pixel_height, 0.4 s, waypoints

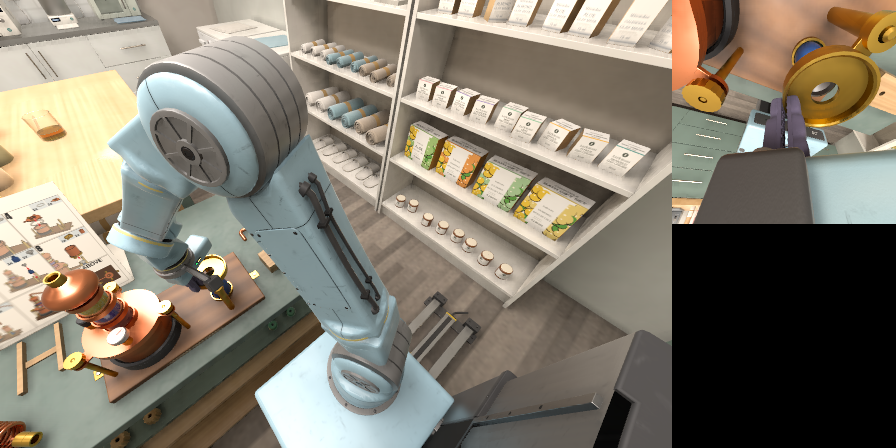R -312 513 271, -1 100 2, 21 -2 98, 4. Base. Camera 643, 0 75 66, 100 0 0

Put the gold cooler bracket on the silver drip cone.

R195284132500500500514
